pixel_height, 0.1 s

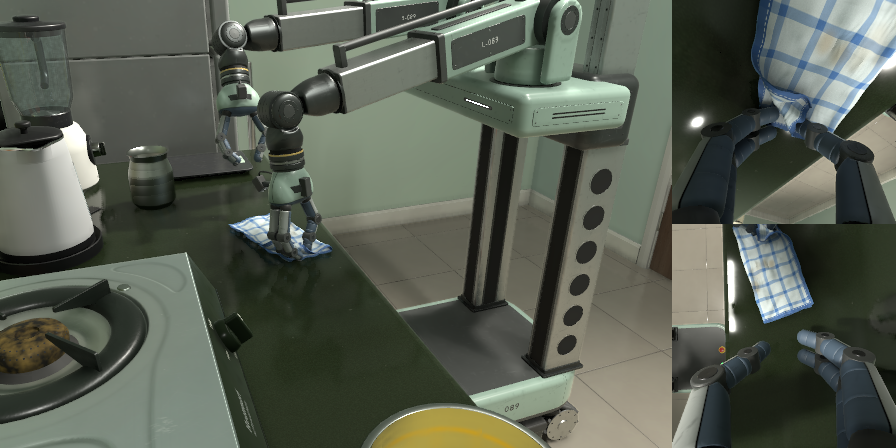R -184 344 1108, 15 90 -41, -94 0 -35, 28, tips 0 -23 145, 12 22 147, -12 22 147. L -64 445 884, 11 99 -10, 62 1 79, 17, tips 0 20 145, 12 -13 145, -12 -15 146. Camera 462, 0 41 91, 100 0 0

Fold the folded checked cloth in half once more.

R245155118500500500501t500500500i500499500m500500500 L295250016499500500501t500499500i500496502m500500500
